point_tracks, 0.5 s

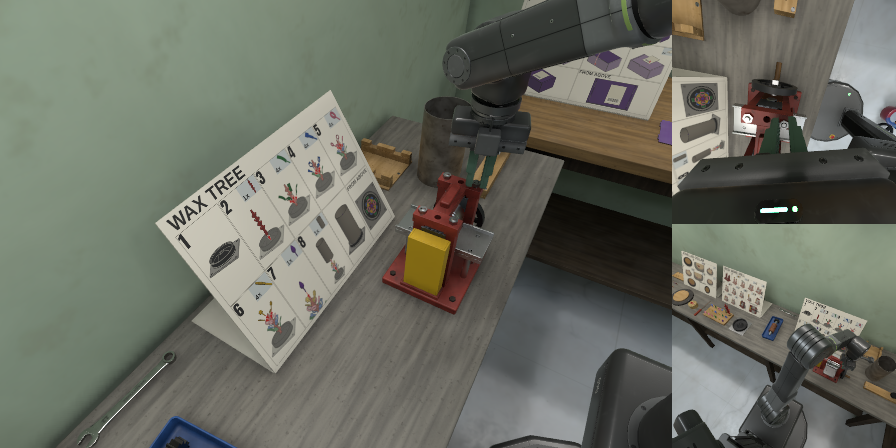R 240 -77 704, 5 72 69, 95 17 -25, 12. Camera 626, -5 -72 -69
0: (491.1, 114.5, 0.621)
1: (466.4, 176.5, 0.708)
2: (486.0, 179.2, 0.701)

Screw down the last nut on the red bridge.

0: (490.8, 114.3, 0.621)
1: (473.0, 173.2, 0.713)
2: (478.7, 182.5, 0.695)
